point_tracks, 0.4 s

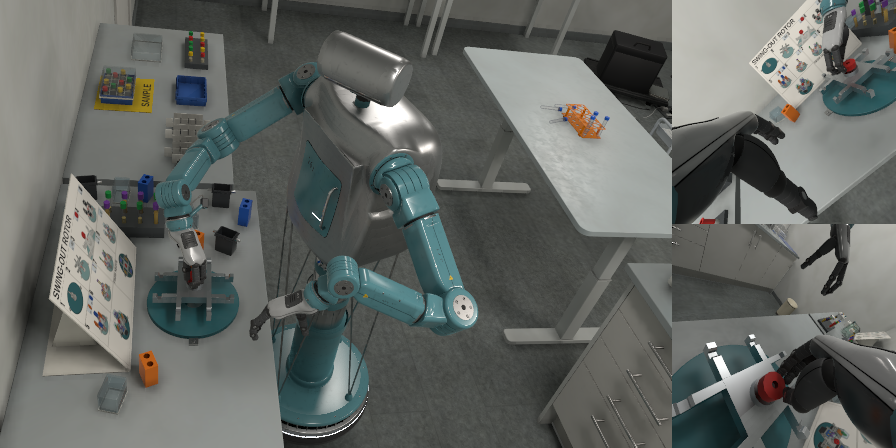R -365 135 1641, -18 75 63, 52 62 -59, 6, tips 1 45 118, 21 67 125, 5 67 125. L -124 241 1440, -18 74 64, 97 3 23, 96, tips 15 10 124, 21 -102 125, 4 -103 125. Base. Camera 1329, 18 -75 -64
0: (193.7, 241.4, 1.565)
1: (189.8, 272.6, 1.649)
2: (193.8, 279.5, 1.633)
3: (0.001, 0.045, 0.118)
4: (0.021, 0.067, 0.125)
5: (0.005, 0.067, 0.125)
10: (286.4, 294.5, 1.363)
11: (304.9, 330.4, 1.453)
12: (253.4, 330.7, 1.426)
13: (0.015, 0.010, 0.124)
14: (0.021, -0.102, 0.125)
15: (0.004, -0.103, 0.125)
base: (0.000, 0.000, 0.000)

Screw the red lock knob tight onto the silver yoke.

0: (195.4, 240.2, 1.573)
1: (193.5, 269.6, 1.662)
2: (193.7, 279.6, 1.636)
3: (0.016, 0.036, 0.124)
4: (0.021, 0.065, 0.125)
10: (287.1, 293.3, 1.364)
11: (305.4, 329.3, 1.454)
12: (254.0, 329.6, 1.427)
15: (0.004, -0.104, 0.125)
